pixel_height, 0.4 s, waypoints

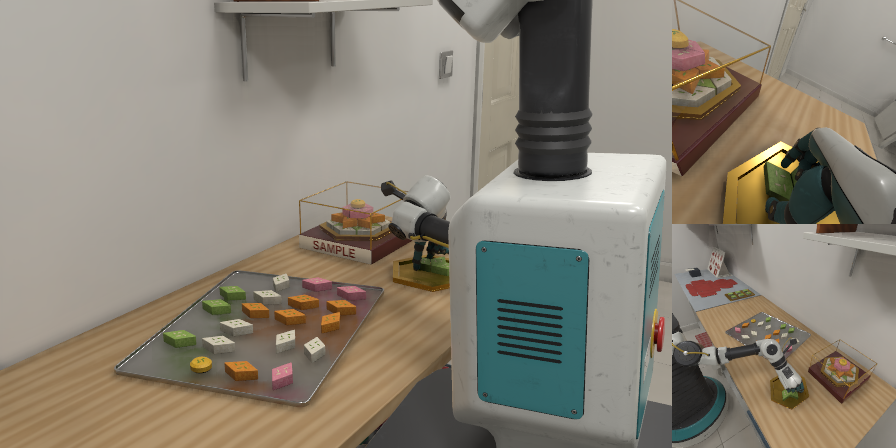R 187 588 1502, -20 97 16, 58 -2 82, 26, tips 15 18 124, 15 74 125, 7 44 69, -10 40 61, -22 40 55. Base. Camera 610, -1 32 95, 100 2 0

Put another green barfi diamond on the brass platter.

R423259023500500500497t500502500i500500501m499500506r500500503l501499504 B500500500
